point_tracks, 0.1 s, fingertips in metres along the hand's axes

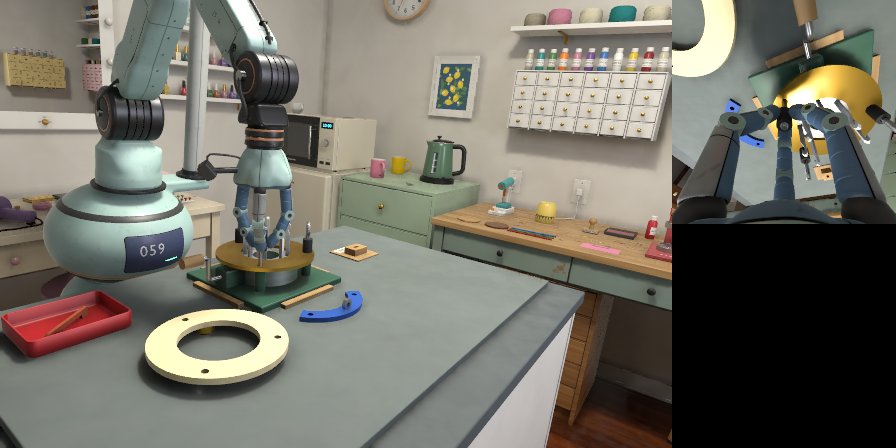R -121 26 754, -7 97 25, -2 -25 97, 13, tips 0 -14 147, 13 8 147, -12 8 148. Base. Camera 334, 7 -97 -25
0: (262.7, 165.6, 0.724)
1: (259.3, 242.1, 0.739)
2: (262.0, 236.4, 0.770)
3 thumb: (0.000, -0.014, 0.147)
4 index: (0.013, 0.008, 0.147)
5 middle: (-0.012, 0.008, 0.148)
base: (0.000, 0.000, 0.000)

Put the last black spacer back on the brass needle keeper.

0: (262.6, 167.7, 0.725)
1: (259.8, 243.0, 0.745)
2: (261.5, 239.4, 0.765)
3 thumb: (0.000, -0.008, 0.145)
4 index: (0.004, 0.003, 0.142)
5 middle: (-0.004, 0.003, 0.144)
